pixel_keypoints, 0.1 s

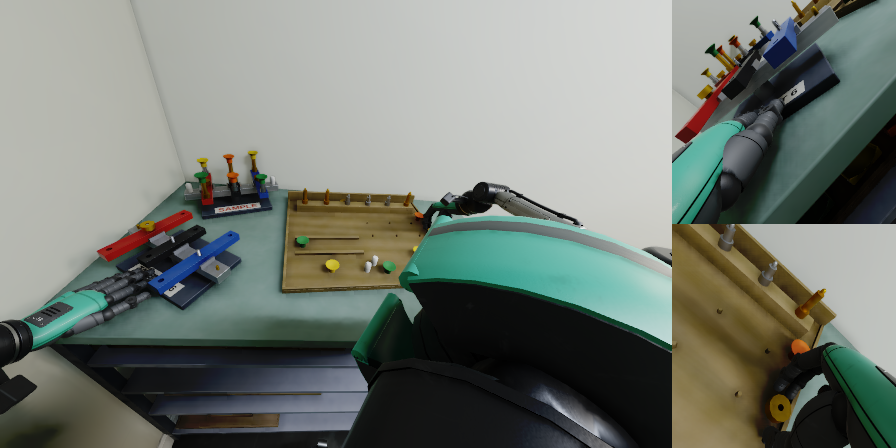R 318 21 738, -12 81 58, -23 -59 78, 36, tips 15 21 124, 24 72 125, 6 73 126, -10 40 66, -21 39 59. L -431 200 448, -5 58 82, -29 77 -56, 28, tips 55 -104 74, 26 -142 99, 4 -153 103, -18 -145 98, -39 -121 88. Base. Head -55 31. Camera 1301, 11 -80 -58

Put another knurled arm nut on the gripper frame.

R609461501599514506591502495t500508500i500492500m500491500l499500499 L231624507276666506294633500t500500500i500499497m500503503r500500500l500498497 B500500500
